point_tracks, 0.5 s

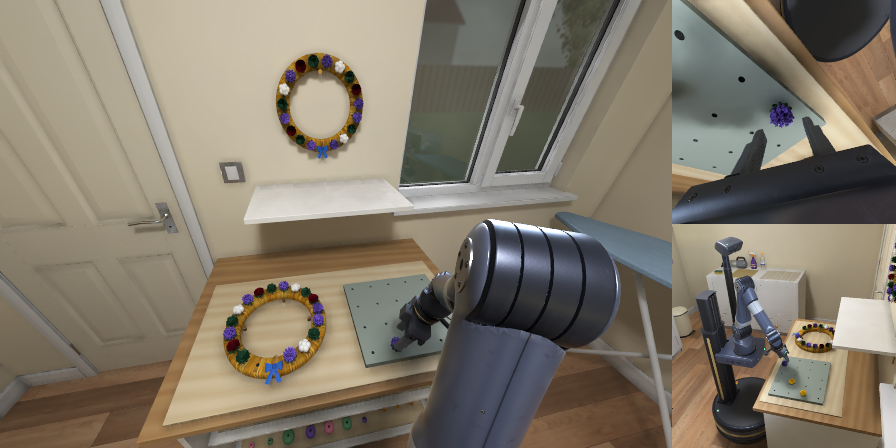R 185 322 644, -33 75 57, -34 47 -82, 54. Base. Head -10 30. Camera 691, 0 -87 -50
0: (422.2, 313.1, 0.576)
1: (400.6, 324.3, 0.674)
2: (397.9, 346.8, 0.614)
base: (0.000, 0.000, 0.000)
head: (-0.175, 0.524)

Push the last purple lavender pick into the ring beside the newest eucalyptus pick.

0: (420.8, 315.6, 0.582)
1: (399.6, 326.3, 0.680)
2: (396.8, 348.8, 0.620)
